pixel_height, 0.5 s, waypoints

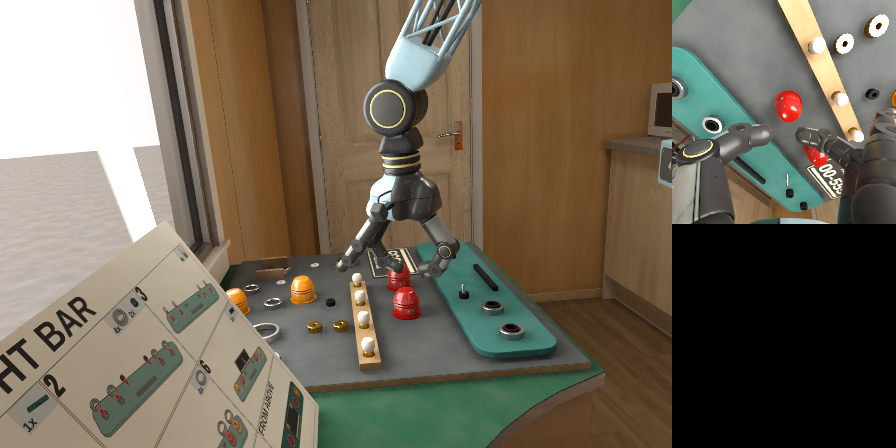R 102 295 746, 4 100 5, -82 0 57, 27, tips 0 -26 158, 30 120 161, 0 24 160, -30 125 156. Base. Camera 381, -2 26 97, 100 9 0

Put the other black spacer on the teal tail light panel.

R365269086497562505501t500499500i500504496m500500500r500499501 B500500500
